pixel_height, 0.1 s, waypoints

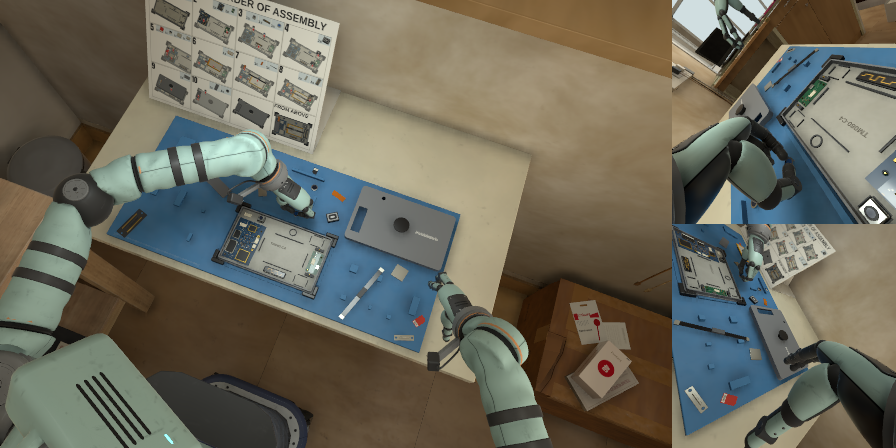R 219 872 177, 0 100 -1, -15 1 99, 81, tips 13 -10 103, 18 89 104, 3 90 105. L -51 970 404, 0 100 1, -93 0 36, 1, tips 15 -29 90, 15 -49 91, 5 -37 57. Base. Camera 996, 3 93 36, 100 -3 0

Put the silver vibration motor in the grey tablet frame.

R439309123500500500500t500500500i500500500 L295219026499501501499t499498499i500502499m500500501
